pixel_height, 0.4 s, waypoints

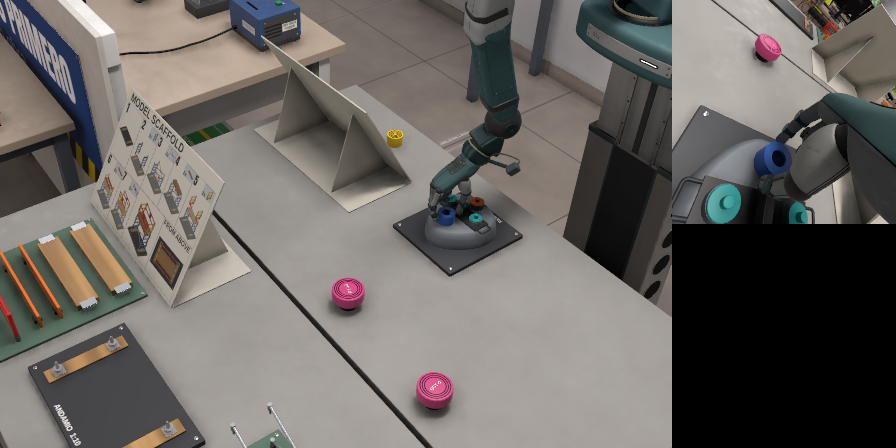R 248 1185 1401, 0 100 0, -95 0 -30, 27, tips 15 17 124, 20 74 125, 6 45 70. Base. Camera 1269, 0 66 75, 100 0 0

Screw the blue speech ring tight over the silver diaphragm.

R446211083500500500478t488517500i510482498m500500499 B500500501
